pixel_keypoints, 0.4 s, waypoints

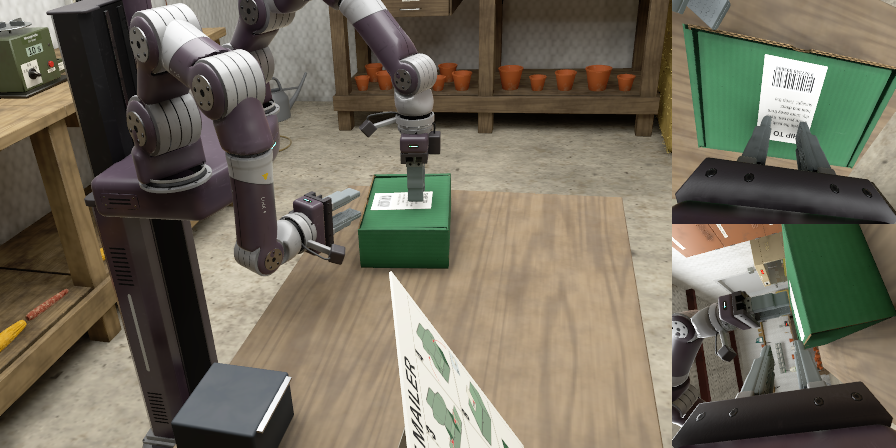R 27 -36 1242, 68 -36 64, 5 89 46, 30. L 154 -65 1304, 7 89 45, 17 -45 87, 36. Base. Camera 640, -8 -89 -45

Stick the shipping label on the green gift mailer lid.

R463516417512456422513496423 L571371507573449506571467507 B500500500
